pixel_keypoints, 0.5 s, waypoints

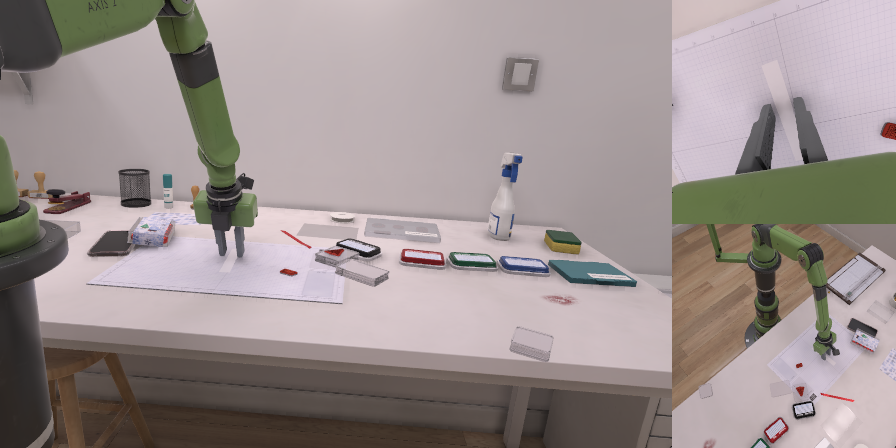R -213 63 923, -3 81 58, 100 7 -4, 25. Camera 332, 6 -96 -27

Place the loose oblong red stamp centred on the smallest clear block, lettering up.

R406443450401517465433521452
